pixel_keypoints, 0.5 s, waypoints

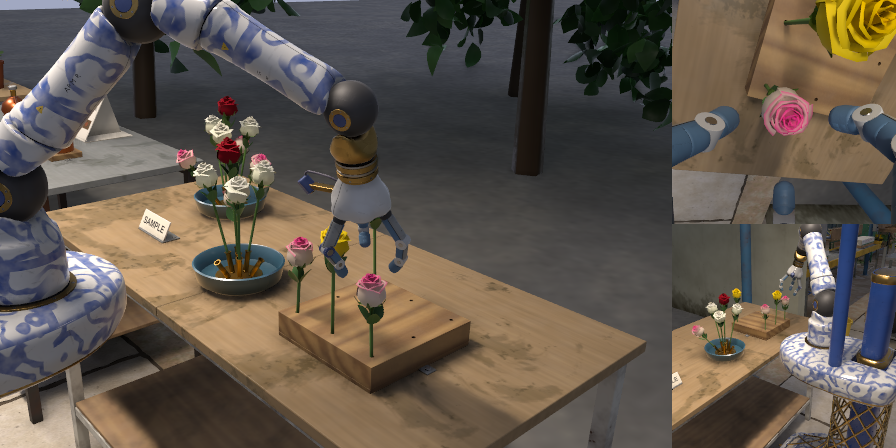R 47 51 1077, 11 81 57, 85 -38 38, 73, tips 0 -44 146, 39 22 146, -39 22 146. Base. Camera 611, 2 -94 -35

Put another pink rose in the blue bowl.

R526498533510608532556573529t500501500i498499500m502499500 B500500500
